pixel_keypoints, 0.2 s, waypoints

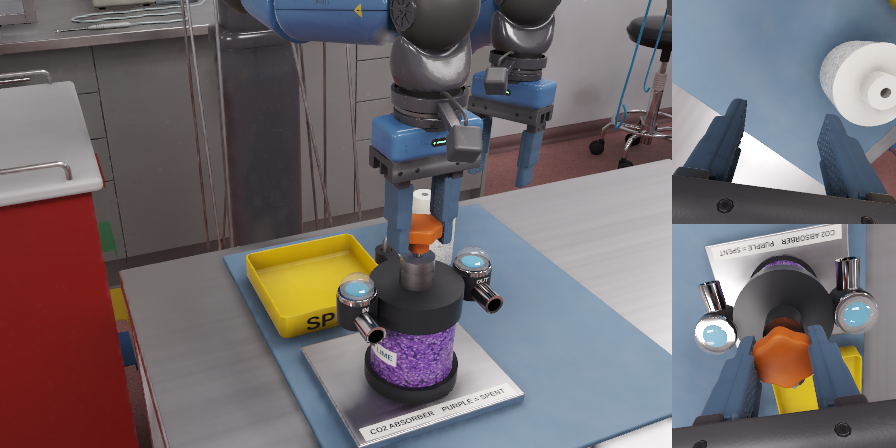R 84 9 711, 0 87 49, -91 19 -35, 39. L 216 -72 931, -6 92 40, -78 -29 56, 58. Base. Camera 555, 0 -87 -49

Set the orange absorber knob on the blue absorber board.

R589312485602479484560492489 L676283500 B501500500
